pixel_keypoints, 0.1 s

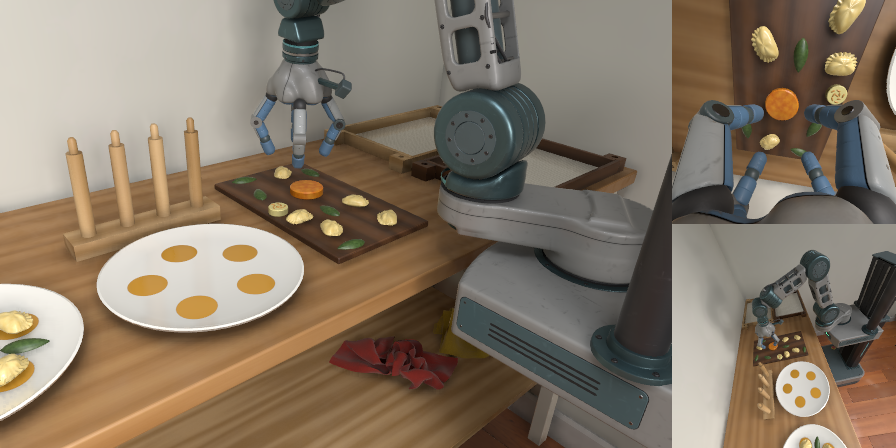R -70 -140 1010, -7 84 54, -99 -1 -11, 79, tips 0 -49 157, 49 0 157, 0 49 157, -49 0 157. Base. Camera 435, 4 -89 -45

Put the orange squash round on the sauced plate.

R466302514489397513439400502t500500500i500500500m500500500r500500500 B500500500
